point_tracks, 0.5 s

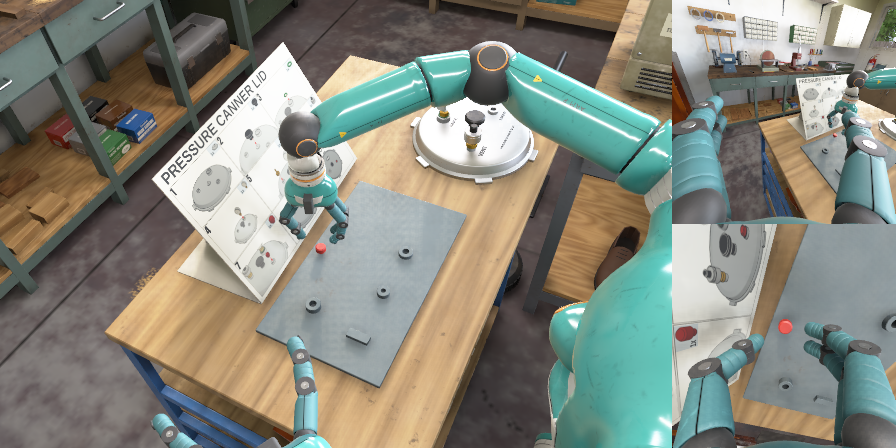R -35 16 1050, 8 66 75, 100 -1 -9, 45, tips 0 -31 145, 12 30 147, -12 30 147. L -101 167 568, -55 -54 63, 82 -47 31, 126, tips 0 75 145, 12 -74 147, -12 -74 147. Base. Camera 1709, -7 -66 -75
0: (309.1, 185.8, 0.960)
1: (299.1, 231.6, 1.053)
2: (333.6, 231.2, 1.047)
3: (0.000, -0.031, 0.145)
4: (0.012, 0.030, 0.147)
5: (-0.012, 0.030, 0.147)
10: (294.8, 489.6, 0.492)
11: (295.6, 349.4, 0.590)
12: (167.5, 431.9, 0.545)
13: (0.000, 0.075, 0.145)
14: (0.012, -0.074, 0.147)
15: (-0.012, -0.074, 0.147)
base: (0.000, 0.000, 0.000)

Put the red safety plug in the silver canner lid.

0: (311.1, 201.4, 0.989)
1: (305.7, 244.5, 1.081)
2: (330.2, 244.2, 1.077)
3: (0.000, -0.022, 0.145)
4: (0.012, 0.021, 0.146)
5: (-0.012, 0.021, 0.147)
10: (294.7, 489.7, 0.492)
11: (295.6, 349.5, 0.590)
12: (167.6, 431.9, 0.545)
